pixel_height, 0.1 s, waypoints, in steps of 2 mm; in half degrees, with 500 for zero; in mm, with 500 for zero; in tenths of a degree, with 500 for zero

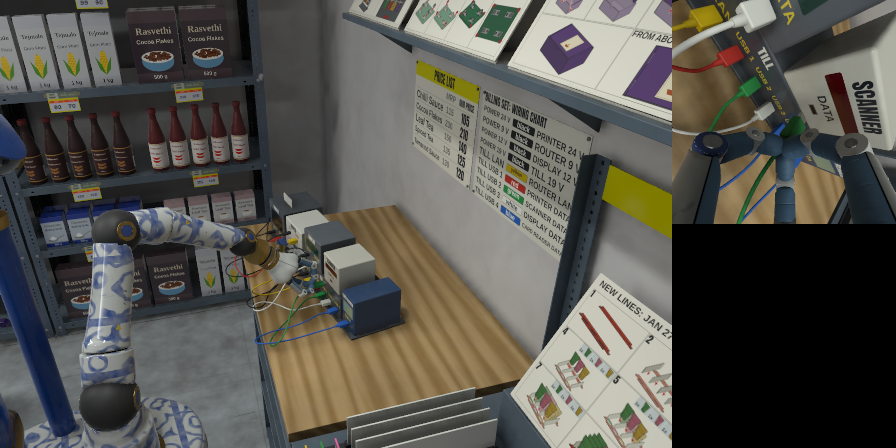R -78 834 1231, 68 70 23, 66 -44 -61, 0, tips 0 -9 134, 5 3 132, -8 6 134. Base. Camera 1790, -1 46 89, 100 2 0

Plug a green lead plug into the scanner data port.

R315283478494503491501t500508495i492495493m511493491 B500500500
